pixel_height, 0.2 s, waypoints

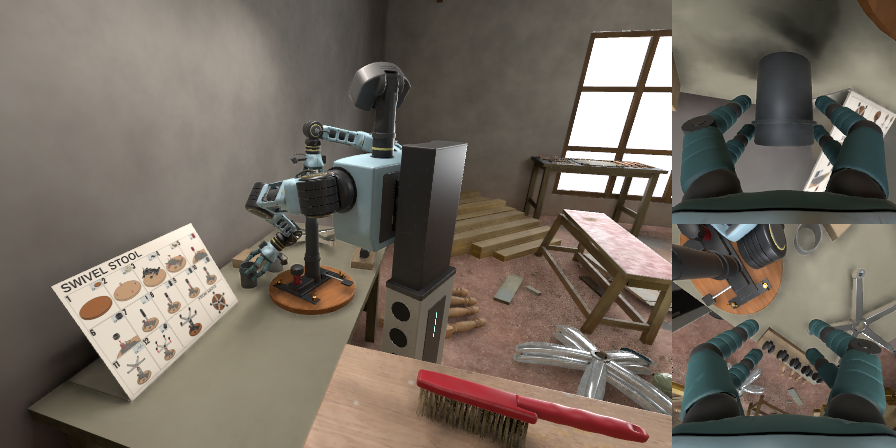R -85 307 1295, 0 100 0, -47 0 88, 51, tips 19 -34 131, 19 34 131, -19 34 131, -19 -34 131. L -323 607 1149, -71 64 -27, 36 0 -93, 66, tips 19 40 131, 19 -42 131, -19 -42 131, -19 40 131. Base. Camera 670, 1 34 94, 100 -2 0

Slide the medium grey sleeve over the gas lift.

R312186363500500500499i500500500m500500500r500500500 L248269062500500500492t500495500i500504500m500504500r500495500 B500500500
